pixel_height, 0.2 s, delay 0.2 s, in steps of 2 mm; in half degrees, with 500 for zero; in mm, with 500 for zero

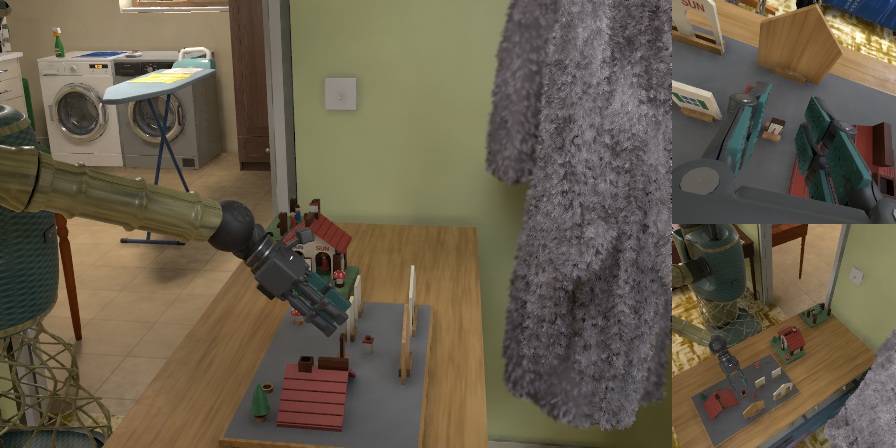R -17 560 1139, 73 67 -9, -12 0 -99, 36. Camera 1469, -1 33 94, 100 2 0

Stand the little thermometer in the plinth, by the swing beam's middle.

R332332436500501500500
